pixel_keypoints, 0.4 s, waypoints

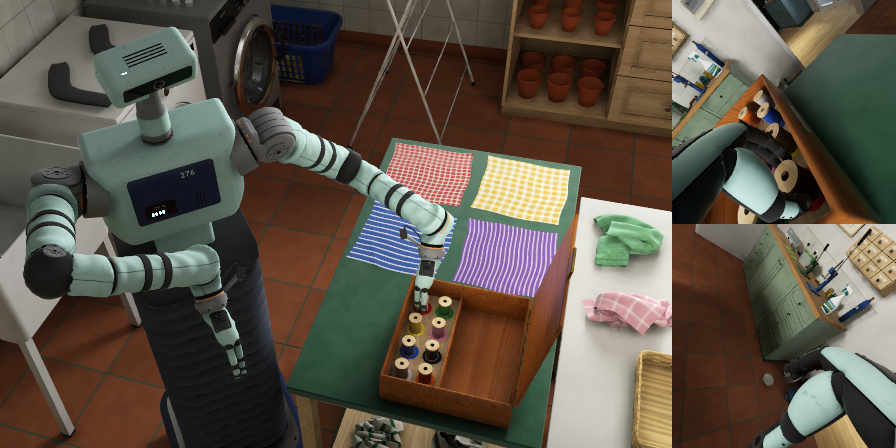R -210 269 1581, 5 72 69, 39 63 -67, 81, tips 13 -10 103, 18 89 104, 3 90 105. L 214 187 1919, 5 72 69, 22 -68 70, 38, tips 12 -14 104, 18 -64 105, 3 -65 105. Base. Camera 1550, -5 -72 -69

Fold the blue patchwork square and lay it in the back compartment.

R389638500 L584522452582563454582587455t500501500i500500500m500500500 B500500500
